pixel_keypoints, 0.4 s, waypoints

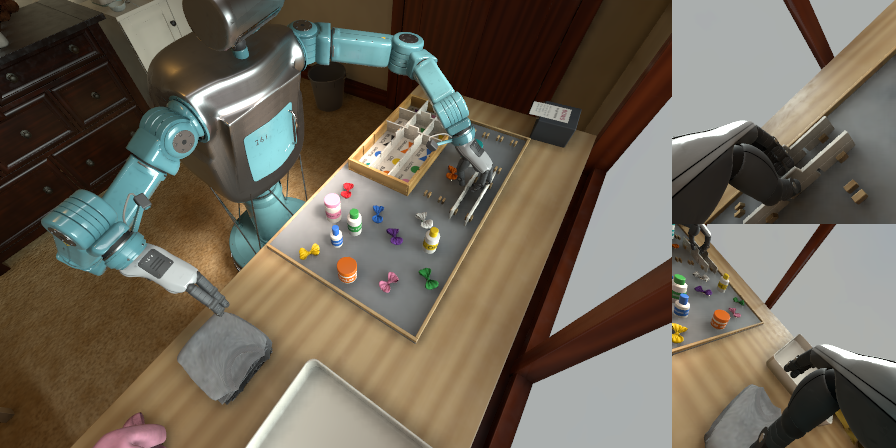R -260 130 610, 7 59 81, 90 32 -31, 96, tips 15 -12 123, 21 106 124, 4 106 125. L 374 -112 918, 7 59 81, -81 -44 38, 16, tips 15 -31 125, 21 -63 126, 4 -62 125. Base. Camera 763, -7 -59 -81

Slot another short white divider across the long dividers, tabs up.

R330556499339584500386621499t500500500 L643391500627438497634442503t500492500i500510500m500507501 B500500500
